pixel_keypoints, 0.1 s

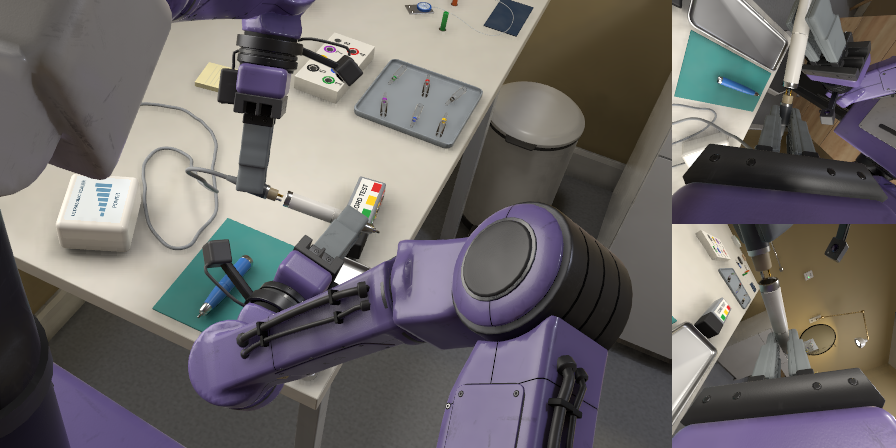R 14 3 878, 51 -63 59, 25 -55 -80, 16. L -92 -48 873, -15 97 19, 0 20 -98, 14. Camera 801, 10 -69 -72

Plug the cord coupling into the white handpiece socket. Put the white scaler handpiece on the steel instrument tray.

R453615500510510493514496507 L433270500418436509419433492
